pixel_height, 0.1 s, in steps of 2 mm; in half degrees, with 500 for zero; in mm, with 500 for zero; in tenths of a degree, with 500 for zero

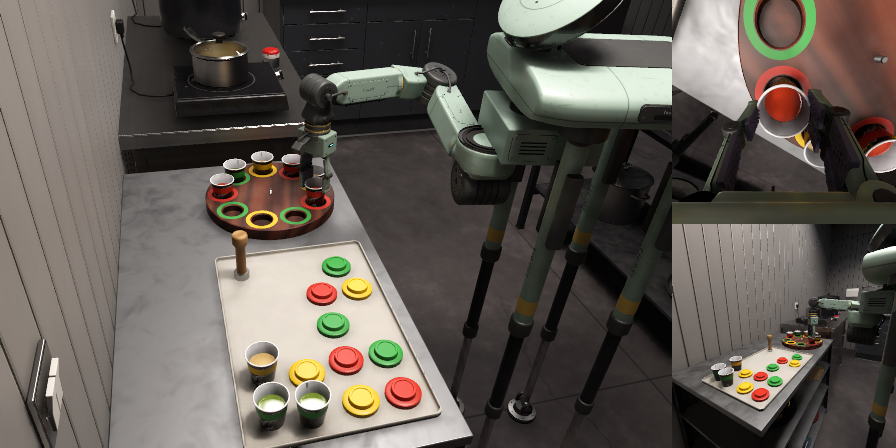R -16 768 1291, 0 100 0, -79 0 61, 50. Base. Camera 1657, 3 57 82, 100 -5 0

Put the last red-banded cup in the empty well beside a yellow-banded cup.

R315185439500500500496 B500500500
